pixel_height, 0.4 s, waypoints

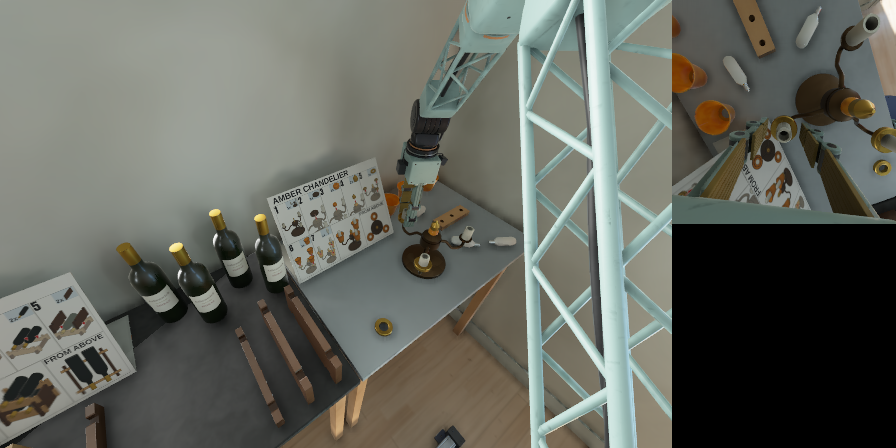R 244 637 718, 0 100 0, 5 0 -100, 64. Base. Camera 780, 0 69 72, 100 0 0

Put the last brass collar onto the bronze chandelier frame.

R408202193500500500506 B500500500
